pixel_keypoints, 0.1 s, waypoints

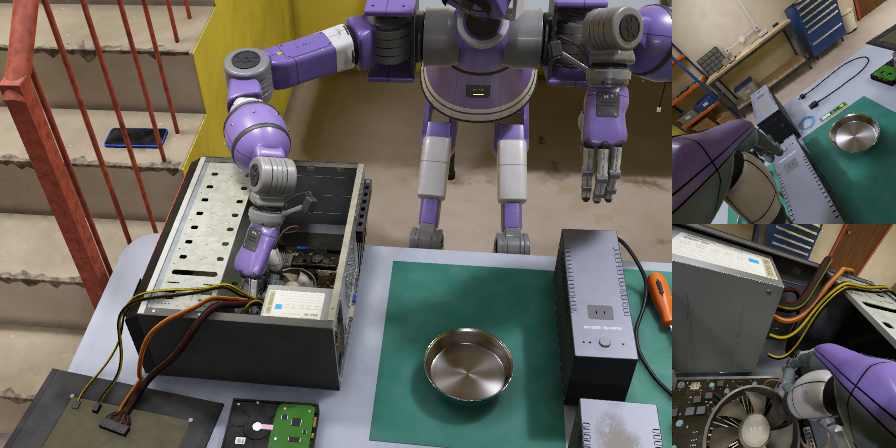R -115 126 1517, 27 72 64, -63 63 -44, 0, tips 32 78 94, 29 110 121, 6 40 64, -10 37 59. L 405 -87 1317, 7 71 70, 15 -70 70, 96, tips 15 12 123, 21 -106 124, 4 -106 125, -13 -107 122. Camera 1194, -7 -71 -70

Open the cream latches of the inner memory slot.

R416537502441598502434609502t501500500i500500500m500500501r500500500 L759329500746384500751454500
